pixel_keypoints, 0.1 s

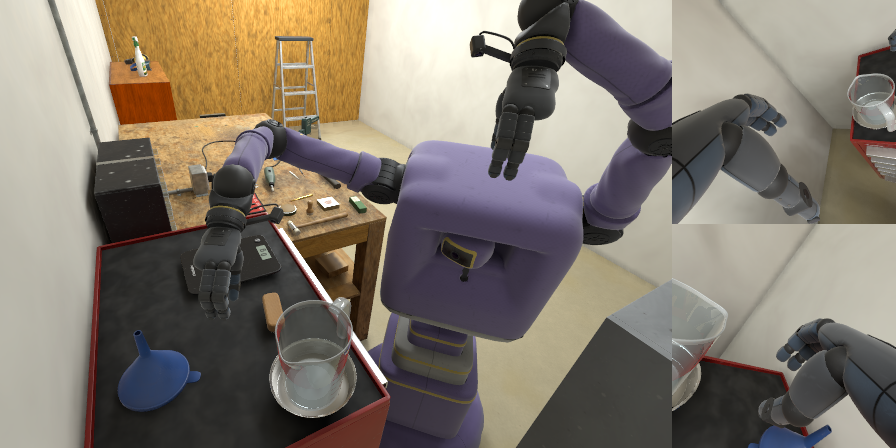R -174 123 550, -2 98 20, -7 19 -98, 48, tips 16 8 105, 26 72 106, 7 72 106. L 233 -99 492, -5 84 55, 29 -51 81, 83, tips 17 11 104, 26 -92 107, 7 -92 107. Camera 589, 6 -84 -55

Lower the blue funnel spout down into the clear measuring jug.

R356514475372608493341640490t500500500i500500500m500500500 L692258500659378500665415500
